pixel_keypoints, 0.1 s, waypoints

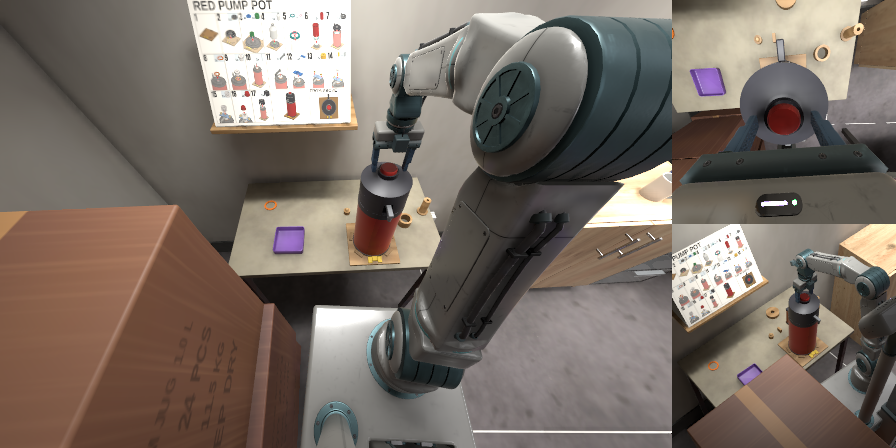R 149 -160 621, 0 59 81, 100 -4 4, 76. Base. Head 2 54. Camera 1513, 0 -58 -81

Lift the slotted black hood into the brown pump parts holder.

R561359516534419513568417514 B501500500 E495498
